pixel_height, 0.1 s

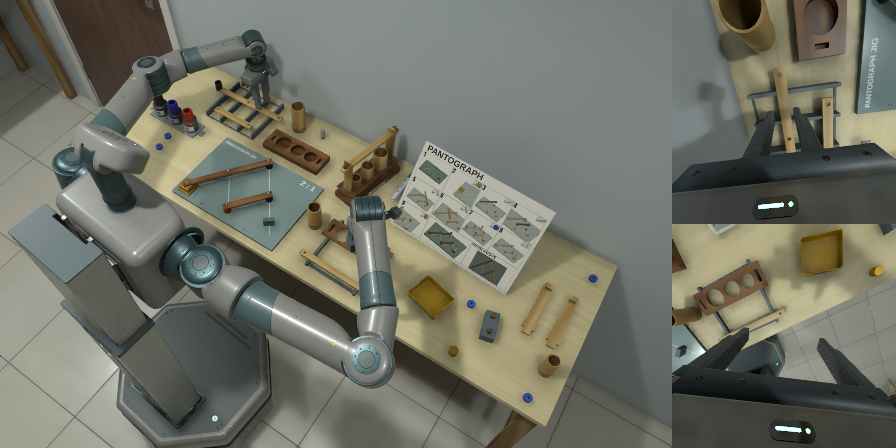R 73 1330 749, 0 100 0, 37 0 -93, 128. L -263 1465 1503, 1 100 0, -55 0 -83, 36. Base. Camera 1534, 0 83 55, 100 0 0

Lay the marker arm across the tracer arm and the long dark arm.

R362266204 L262102069500500500500 B500500500
